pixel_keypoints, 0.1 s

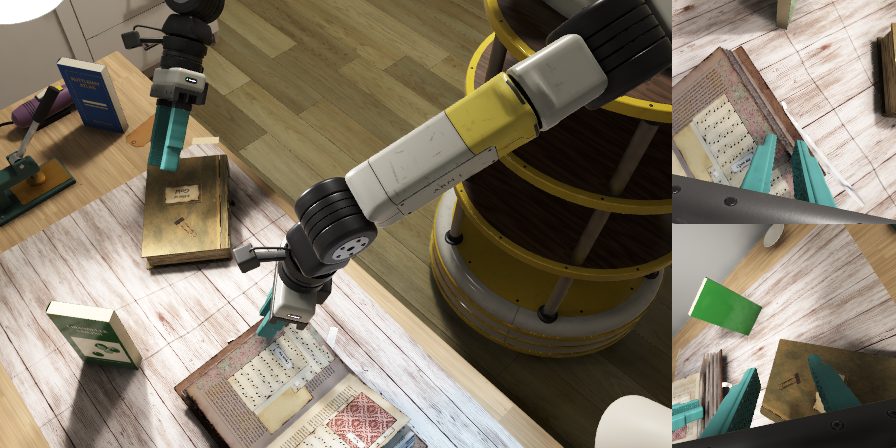R -275 -100 1022, -21 97 9, -54 -20 82, 55. L -96 137 914, -37 54 76, 5 -80 59, 20. Camera 896, -1 -59 -81

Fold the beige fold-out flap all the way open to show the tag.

R342293500 L458585498433626498430663498
